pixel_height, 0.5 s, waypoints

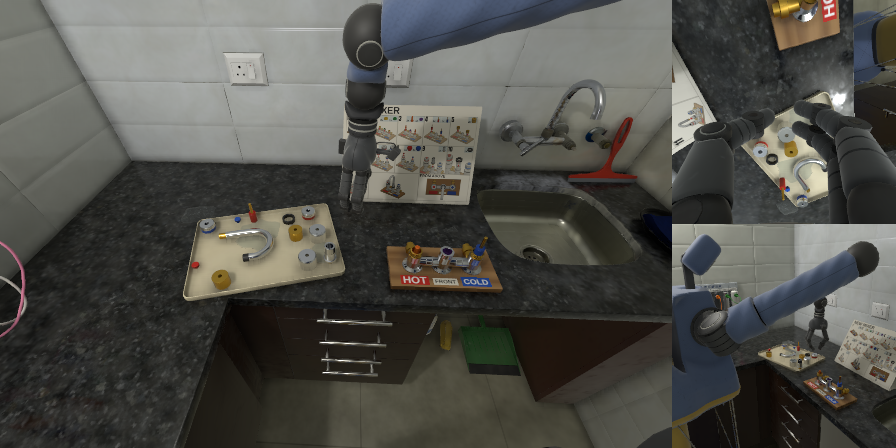R 50 460 558, -2 100 -6, -35 -6 -93, 23, tips 0 -24 177, 15 22 178, -15 22 178. Base. Head -6 44. Camera 619, 0 70 72, 100 0 0

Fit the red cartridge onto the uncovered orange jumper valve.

R282191140503552497500t500500501i500500500m500500499 B500500500 E501500
